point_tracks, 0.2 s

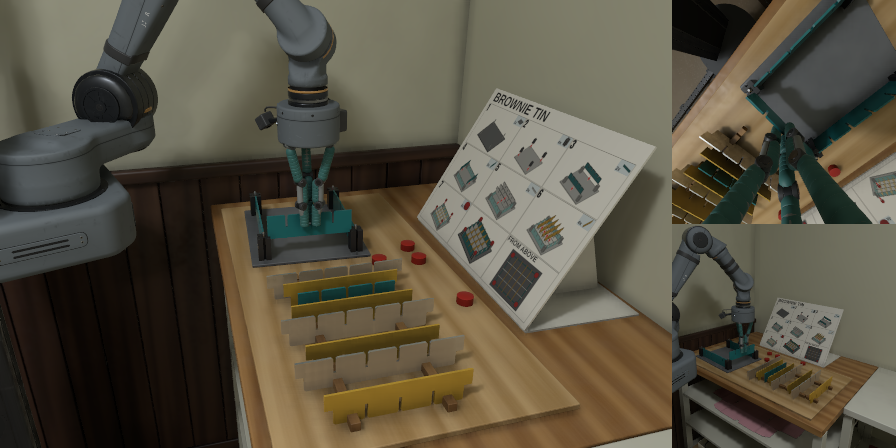R -45 -10 966, -1 91 41, -20 -41 89, 7. Base. Camera 470, 0 -91 -41
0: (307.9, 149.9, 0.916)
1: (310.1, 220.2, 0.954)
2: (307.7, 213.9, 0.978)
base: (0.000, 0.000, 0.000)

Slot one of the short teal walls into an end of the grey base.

0: (307.9, 152.3, 0.918)
1: (309.9, 221.5, 0.959)
2: (308.0, 216.9, 0.976)
